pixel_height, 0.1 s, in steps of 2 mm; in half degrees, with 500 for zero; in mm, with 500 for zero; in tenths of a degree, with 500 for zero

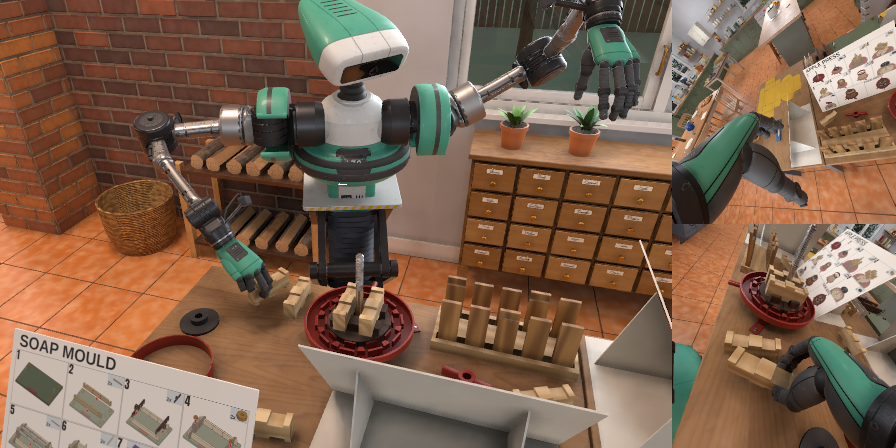R -195 732 940, 13 98 14, 73 0 -68, 23, tips 14 28 124, 23 65 125, 6 66 125, -9 40 58, -21 40 53. L 477 292 922, 0 100 0, -3 0 100, 96, tips 15 12 123, 21 -106 124, 4 -106 125, -13 -107 122, -28 -104 102. Base. Camera 1598, -1 51 86, 100 2 0

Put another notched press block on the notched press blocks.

R264274457501515499485t503522493i499489497m500491497r500501498l500501499 L591102653 B500500500
